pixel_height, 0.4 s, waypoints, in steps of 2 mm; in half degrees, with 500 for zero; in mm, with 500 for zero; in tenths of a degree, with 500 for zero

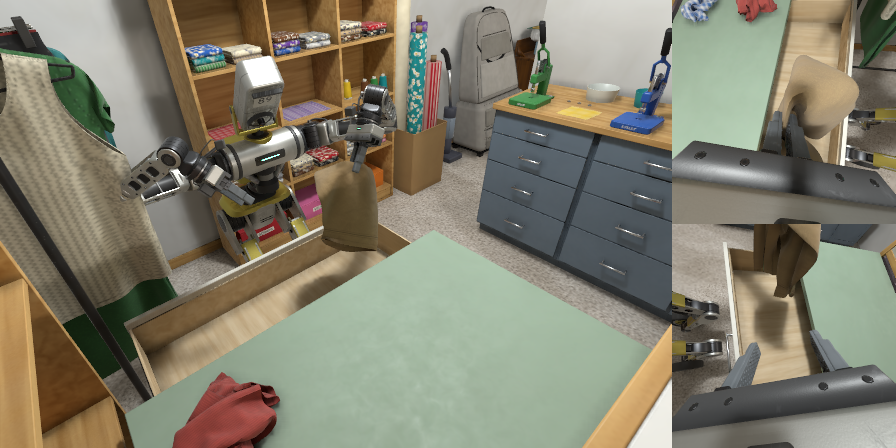R -282 504 861, 67 74 8, 55 -42 -72, 70. L 19 478 959, -34 78 -53, -59 26 77, 8. Base. Camera 1523, -4 57 82, 100 7 0

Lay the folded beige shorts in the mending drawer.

R252194513503510490510 L355167522500491500497 B500500500
